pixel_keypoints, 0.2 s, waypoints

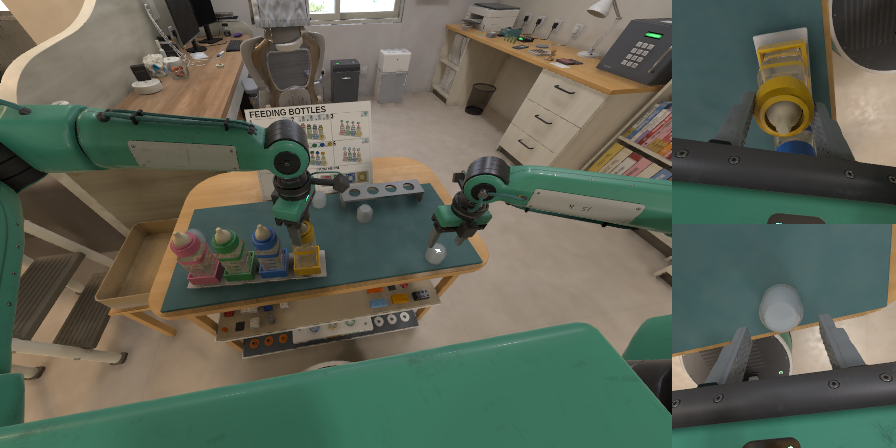R 291 47 598, 0 64 77, 100 -7 6, 67. L -80 14 522, 0 65 76, -23 74 -63, 55. Base. Camera 1284, 0 -64 -76

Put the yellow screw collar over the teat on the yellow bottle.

R627479500 L458449503453520517475495489 B500500500
